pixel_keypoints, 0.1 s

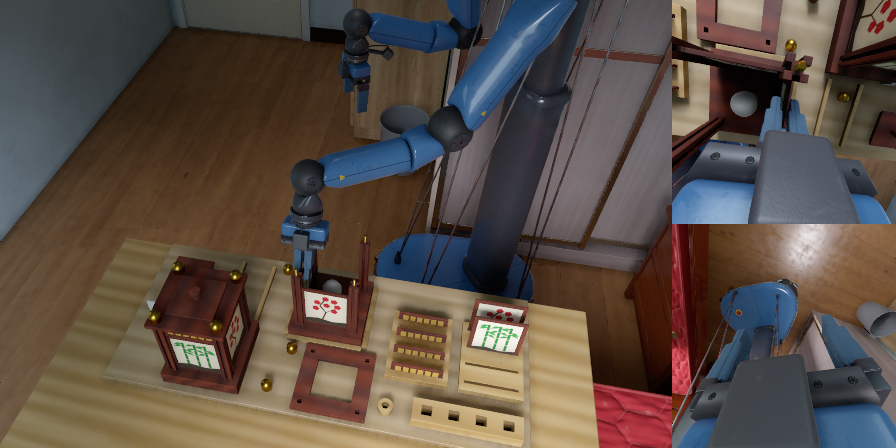R 54 -357 1663, 0 69 72, -34 -68 65, 94. L -72 104 1298, -7 89 45, -98 -15 15, 11. Base. Camera 1940, 0 -69 -72

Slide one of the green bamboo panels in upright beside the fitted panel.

R519254500 L469497500457566501475571499 B500500500
